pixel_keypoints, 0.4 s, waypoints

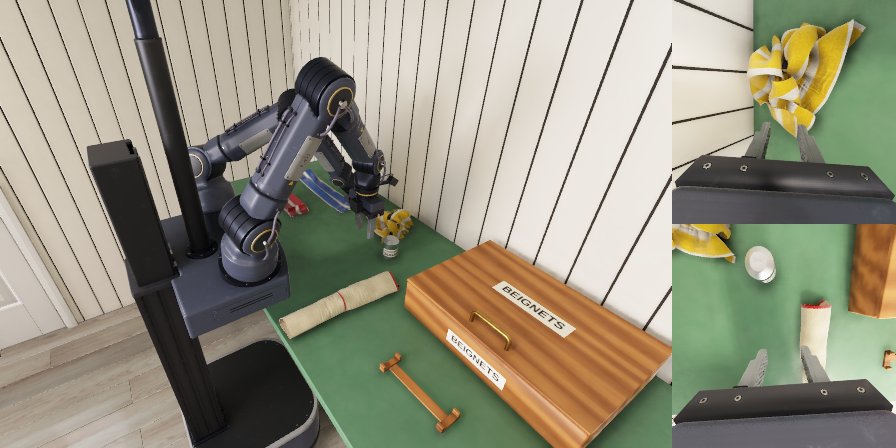R 87 17 1095, 0 84 55, 53 47 -71, 47. L 138 -72 1417, 55 46 70, -65 76 1, 38. Base. Camera 794, -1 -84 -55

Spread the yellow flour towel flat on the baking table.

R529455500 L520458516530489515539473515 B500500500
